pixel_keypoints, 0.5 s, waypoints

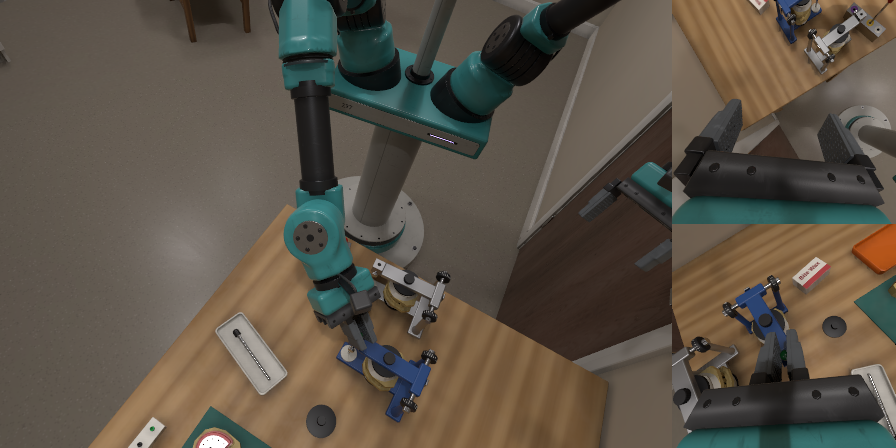R 41 180 635, 39 90 19, -81 43 -40, 10. L 419 18 592, -58 70 42, -37 -69 63, 94. Camera 760, 12 -53 -84

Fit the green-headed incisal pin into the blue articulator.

R495568501540651511509683491 L852427500
